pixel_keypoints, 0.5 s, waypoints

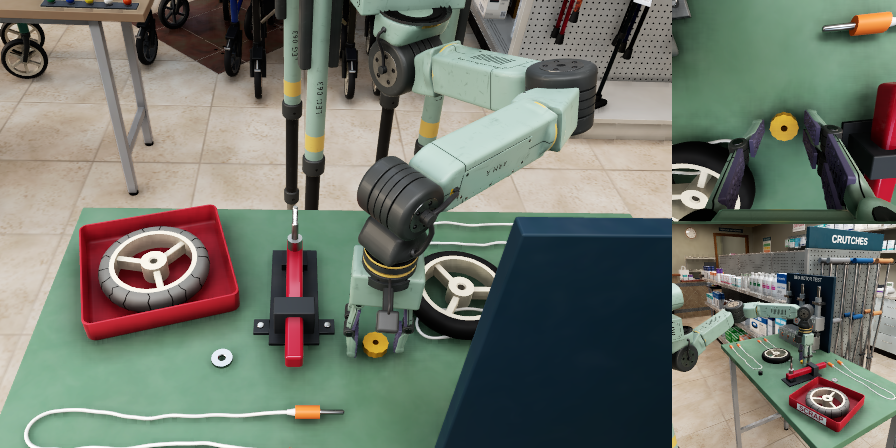R 54 152 793, -5 73 68, -100 -9 1, 49. Camera 670, 6 -73 -68

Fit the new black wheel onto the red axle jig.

R552557478566654480518649480
